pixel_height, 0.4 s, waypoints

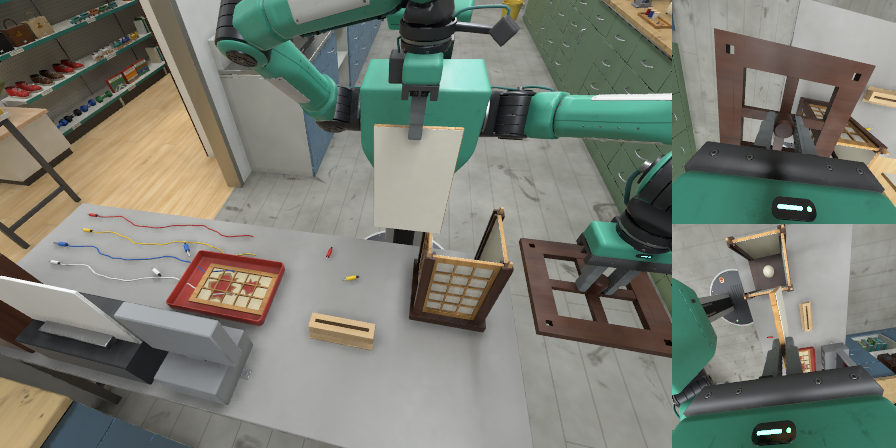R 106 275 453, 0 100 -1, -23 -1 -97, 6. L 389 477 279, -1 100 -1, -98 0 21, 27. Base. Camera 819, -6 73 68, 100 8 0

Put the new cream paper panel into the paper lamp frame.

R490099542500500500494 L595283343500500500473 B500500500
